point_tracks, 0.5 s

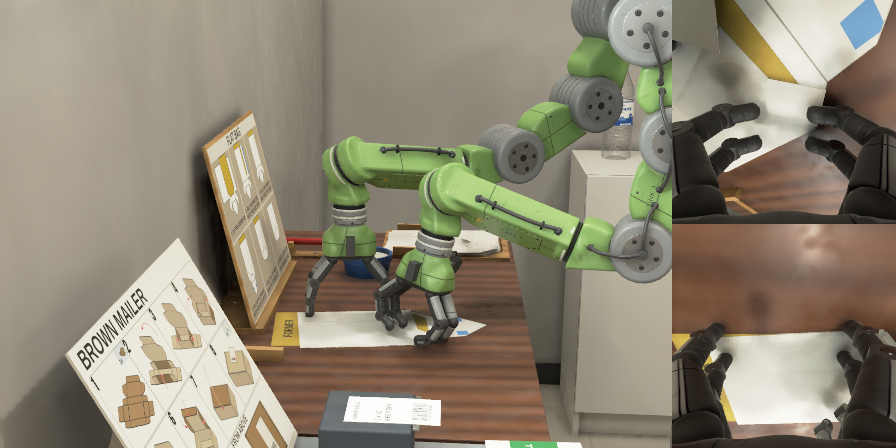R 23 143 1954, 0 97 23, 100 -1 4, 120, tips 19 -68 146, 18 68 146, -18 68 147, -18 -68 147. L 119 184 1825, -24 94 24, 74 34 -59, 41, tips 18 27 127, 18 -30 130, -18 -30 131, -18 30 130. Base. Camera 617, 0 -97 -24
0: (348.3, 238.3, 1.926)
1: (307.8, 305.5, 1.951)
2: (388.1, 304.6, 1.956)
3: (0.019, -0.068, 0.146)
4: (0.018, 0.068, 0.146)
5: (-0.018, 0.068, 0.147)
6: (-0.018, -0.068, 0.147)
10: (426.8, 267.5, 1.796)
11: (422.6, 343.6, 1.807)
12: (393.6, 328.8, 1.843)
13: (0.018, 0.027, 0.127)
14: (0.018, -0.030, 0.130)
15: (-0.018, -0.030, 0.131)
16: (-0.018, 0.030, 0.130)
base: (0.000, 0.000, 0.000)

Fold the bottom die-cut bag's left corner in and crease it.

0: (349.1, 241.9, 1.927)
1: (308.8, 308.8, 1.953)
2: (388.8, 308.0, 1.958)
5: (-0.018, 0.070, 0.146)
6: (-0.018, -0.069, 0.147)
10: (426.6, 270.3, 1.797)
11: (423.4, 347.1, 1.806)
12: (391.4, 330.5, 1.846)
13: (0.018, 0.033, 0.134)
14: (0.018, -0.029, 0.131)
15: (-0.018, -0.030, 0.130)
16: (-0.018, 0.030, 0.131)
